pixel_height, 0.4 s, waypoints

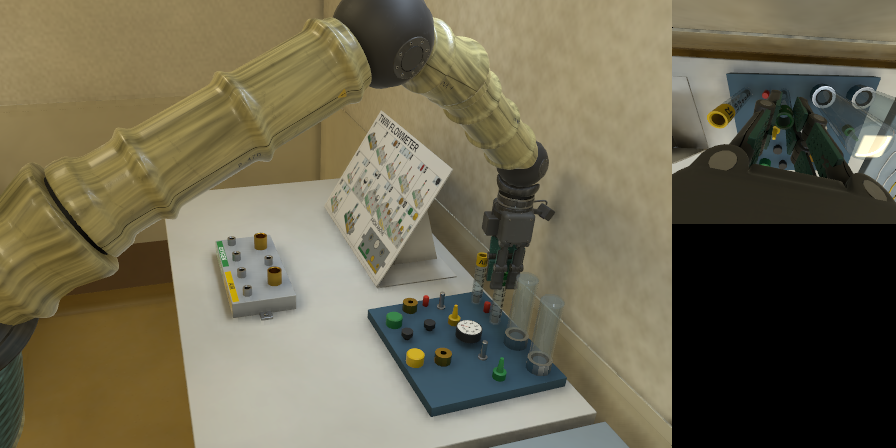R 331 619 1021, 0 100 0, 5 0 -100, 18. Base. Camera 743, 1 45 89, 100 -3 0

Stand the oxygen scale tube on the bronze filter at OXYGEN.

R504256165500500500496 B500500500
